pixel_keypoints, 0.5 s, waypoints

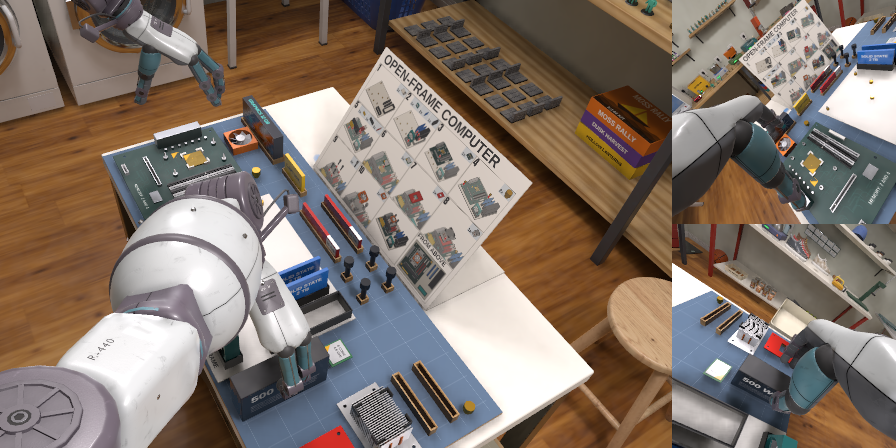R -82 196 901, -7 67 74, 52 66 -54, 58, tips 21 19 153, 30 97 155, 6 97 155. L -306 -248 1188, -7 66 75, -99 4 -13, 119, tips 22 14 152, 30 -130 154, 6 -130 154. Camera 926, 8 -66 -75

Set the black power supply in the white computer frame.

R445646525434682520455739524t500500500i500499500m500499500 L335227500
